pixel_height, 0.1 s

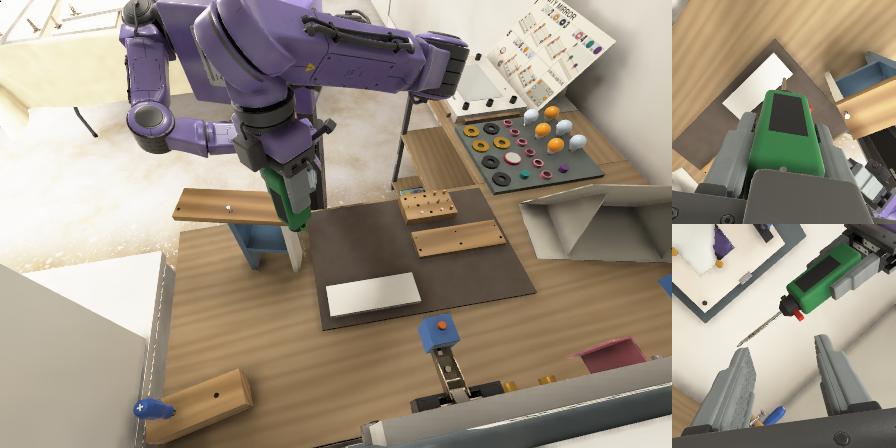R -80 486 444, 8 -31 -95, -49 -84 23, 50. L -77 361 300, 5 100 -9, -72 10 69, 46. Base. Camera 799, -1 83 56, 100 2 0

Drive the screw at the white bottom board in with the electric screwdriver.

R294181251509492464500 L265155466504532503490 B500500500
